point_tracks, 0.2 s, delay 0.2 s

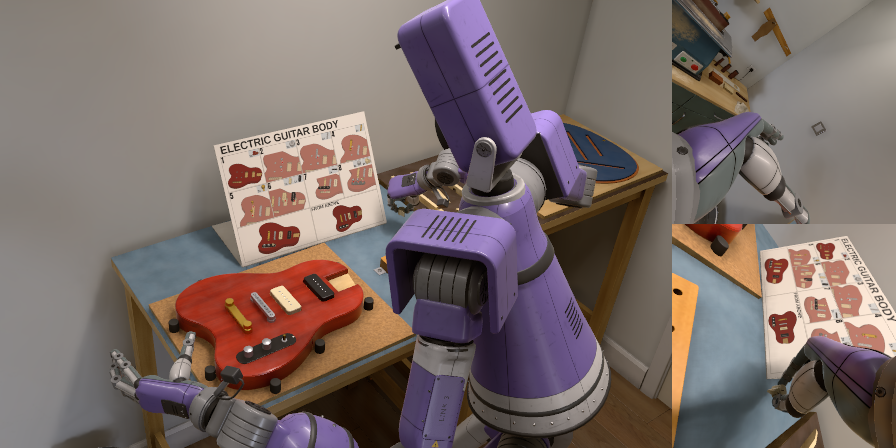R 169 -40 2003, 3 50 87, -98 -14 11, 4, tips 15 31 124, 17 57 125, 6 44 64, -10 41 57. L -286 196 1205, -31 -57 76, 95 -24 21, 96, tips 15 12 123, 21 -106 124, 4 -106 125, -13 -107 122. Base. Camera 1181, 5 -81 -58
0: (402.2, 182.8, 1.899)
1: (404.4, 208.4, 2.002)
2: (395.3, 207.1, 2.004)
3: (0.015, 0.031, 0.124)
4: (0.017, 0.057, 0.125)
5: (0.006, 0.044, 0.064)
6: (-0.010, 0.041, 0.057)
10: (163.6, 404.7, 1.113)
11: (189.4, 337.5, 1.217)
12: (115.8, 357.7, 1.193)
13: (0.015, 0.012, 0.123)
14: (0.021, -0.106, 0.124)
15: (0.004, -0.106, 0.125)
16: (-0.013, -0.107, 0.122)
base: (0.000, 0.000, 0.000)

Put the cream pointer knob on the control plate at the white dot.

0: (394.7, 191.9, 1.827)
1: (391.0, 216.9, 1.932)
2: (383.1, 217.1, 1.929)
3: (0.017, 0.049, 0.118)
4: (0.019, 0.040, 0.119)
5: (0.006, 0.045, 0.063)
6: (-0.010, 0.042, 0.056)
10: (163.6, 404.7, 1.113)
11: (189.4, 337.5, 1.217)
12: (115.7, 357.7, 1.193)
